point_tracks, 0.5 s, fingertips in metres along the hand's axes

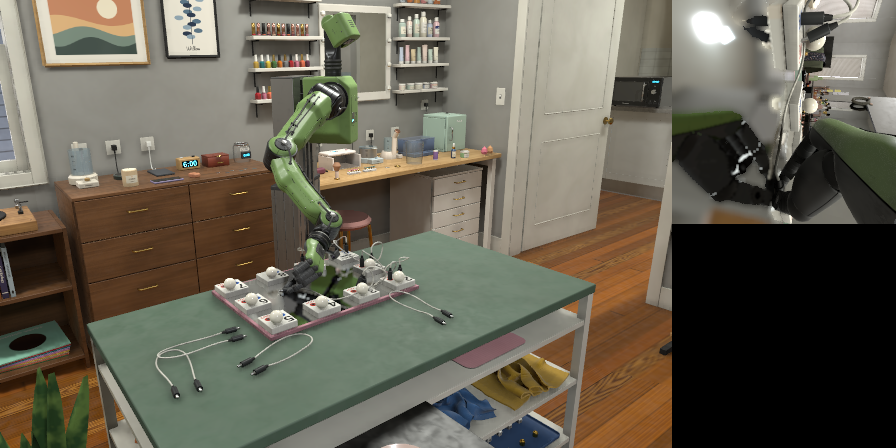R -117 162 1365, -74 65 -17, 38 19 -91, 0, tips 14 36 124, 16 58 126, 7 44 64, -10 41 57. Base. Camera 1415, -2 -96 -29
0: (324.2, 255.4, 1.385)
1: (288.2, 285.4, 1.374)
2: (290.5, 287.7, 1.356)
3 thumb: (0.014, 0.036, 0.124)
4 index: (0.016, 0.058, 0.126)
5 middle: (0.007, 0.044, 0.064)
6 ring: (-0.010, 0.041, 0.057)
base: (0.000, 0.000, 0.000)

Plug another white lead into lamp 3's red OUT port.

0: (324.6, 249.7, 1.384)
1: (287.5, 278.3, 1.369)
2: (289.9, 280.4, 1.350)
3 thumb: (0.015, 0.045, 0.121)
4 index: (0.017, 0.047, 0.123)
5 middle: (0.007, 0.045, 0.063)
6 ring: (-0.011, 0.043, 0.056)
